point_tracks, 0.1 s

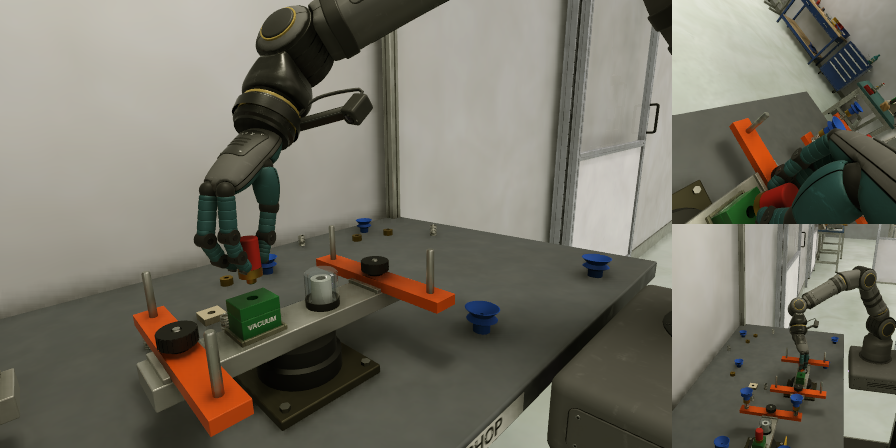R -78 29 348, 6 97 24, -56 23 -80, 14, tips 13 24 104, 18 50 105, 3 51 105. Base. Camera 247, -6 -97 -23
0: (231.6, 117.9, 0.320)
1: (261.4, 250.3, 0.362)
2: (233.8, 261.5, 0.335)
3: (0.013, 0.024, 0.104)
4: (0.018, 0.050, 0.105)
5: (0.003, 0.051, 0.105)
base: (0.000, 0.000, 0.000)

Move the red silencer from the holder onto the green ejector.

0: (233.6, 123.6, 0.321)
1: (258.0, 257.0, 0.358)
2: (241.4, 263.9, 0.341)
3: (0.014, 0.038, 0.100)
4: (0.017, 0.042, 0.102)
5: (0.003, 0.047, 0.103)
